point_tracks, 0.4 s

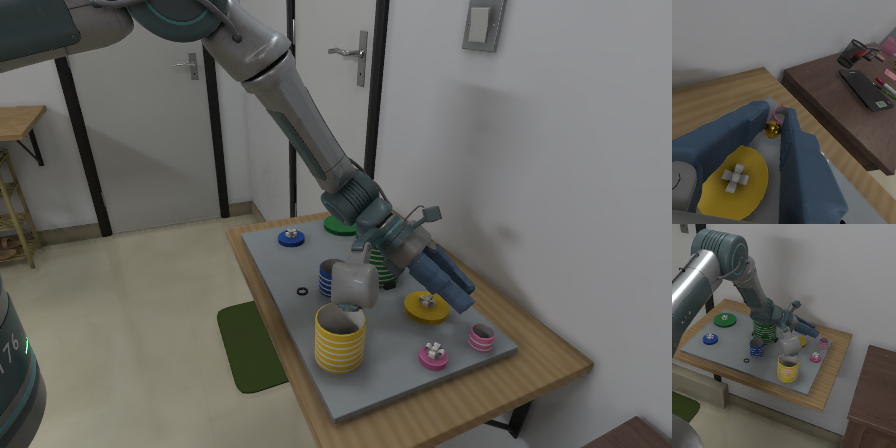R 203 123 632, 72 68 -14, -46 33 -82, 20. Camera 477, 4 -88 -46
0: (405.8, 248.5, 0.648)
1: (464.3, 294.2, 0.648)
2: (459.3, 306.4, 0.615)

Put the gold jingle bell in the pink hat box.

0: (426.1, 259.9, 0.623)
1: (486.5, 308.8, 0.620)
2: (483.3, 319.6, 0.594)
